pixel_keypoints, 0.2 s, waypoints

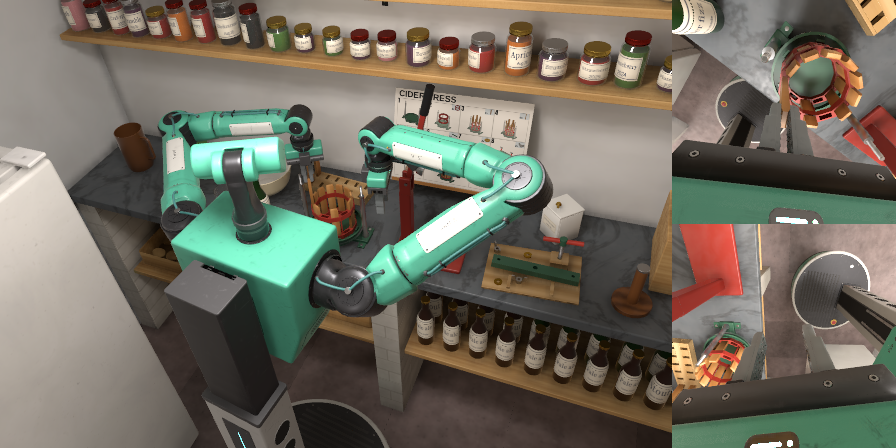R 120 -54 1500, 11 74 67, -21 67 -71, 42. L -86 -145 1803, 10 73 68, 99 -15 1, 8. Base. Camera 1341, -11 -73 -67

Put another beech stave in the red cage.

R542412500 L467389506475435506469436506 B500501500
